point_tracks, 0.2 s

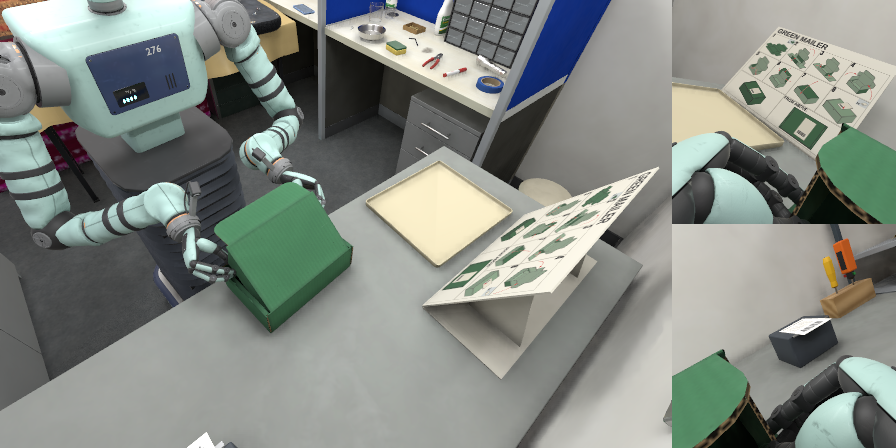R -203 87 669, 90 39 18, -19 73 -65, 3, tips 11 30 105, 17 46 106, 3 45 106. L -56 -26 774, 18 93 -31, -98 14 -16, 6, tips 12 -29 105, 21 -50 107, 3 -46 105. Base. Camera 1484, 3 -66 -75
0: (169.3, 244.1, 0.648)
1: (232.7, 263.0, 0.677)
2: (228.1, 272.6, 0.662)
3: (0.011, 0.030, 0.105)
4: (0.017, 0.046, 0.106)
5: (0.003, 0.045, 0.106)
10: (302.0, 164.4, 0.812)
11: (304.5, 212.2, 0.772)
12: (315.9, 210.6, 0.776)
13: (0.012, -0.029, 0.105)
14: (0.021, -0.050, 0.107)
15: (0.003, -0.046, 0.105)
base: (0.000, 0.000, 0.000)

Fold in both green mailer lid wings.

0: (170.9, 245.0, 0.648)
1: (234.1, 263.7, 0.679)
2: (230.2, 272.4, 0.665)
3: (0.015, 0.045, 0.100)
4: (0.017, 0.034, 0.102)
5: (0.004, 0.040, 0.104)
10: (302.3, 165.1, 0.811)
11: (303.3, 213.2, 0.772)
12: (316.5, 211.6, 0.777)
13: (0.012, -0.028, 0.105)
14: (0.020, -0.051, 0.107)
15: (0.003, -0.048, 0.105)
